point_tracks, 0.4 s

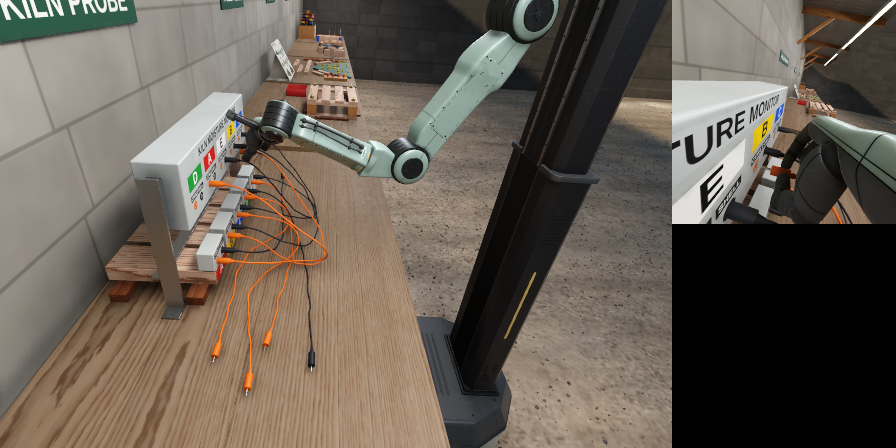R -256 -202 1050, -51 56 65, 7 -72 69, 1, tips 23 41 129, 25 67 131, 8 54 76, -13 52 67. Base. Camera 622, 6 -84 -53
0: (262.3, 121.9, 0.973)
1: (245.5, 155.0, 1.043)
2: (247.1, 150.7, 1.058)
3: (0.023, 0.041, 0.129)
4: (0.025, 0.067, 0.131)
5: (0.008, 0.054, 0.076)
6: (-0.013, 0.052, 0.067)
base: (0.000, 0.000, 0.000)

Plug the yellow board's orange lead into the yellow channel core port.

0: (261.8, 122.0, 0.973)
1: (244.6, 155.0, 1.042)
2: (246.3, 150.9, 1.056)
3: (0.024, 0.046, 0.127)
4: (0.026, 0.061, 0.128)
6: (-0.013, 0.052, 0.068)
base: (0.000, 0.000, 0.001)
